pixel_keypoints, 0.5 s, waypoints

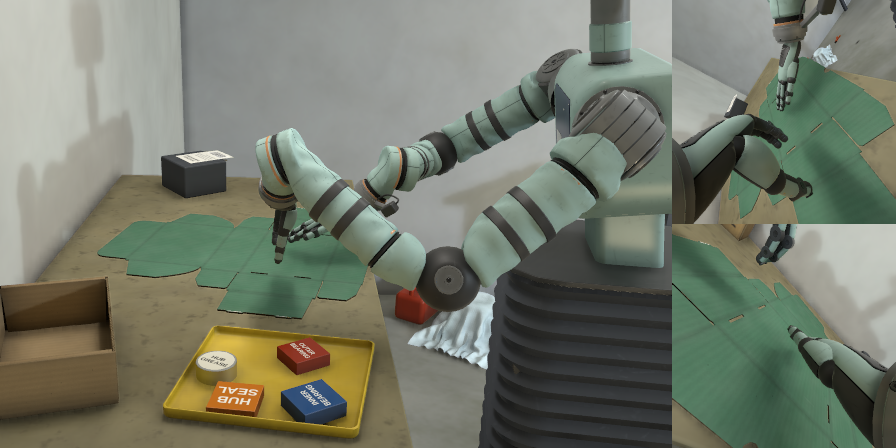R -5 54 1404, -11 93 35, -98 -15 11, 24, tips 47 87 62, 22 119 83, 3 129 86. L -92 38 1232, -16 93 34, 2 35 -94, 60, tips 13 -3 105, 18 -75 106, 4 -75 105. Base. Camera 537, 4 -94 -34

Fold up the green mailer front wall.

R502478509505570509486564509t500500500i500502497m500501499 L453430500t500500500i500500500m500500500 B500500500
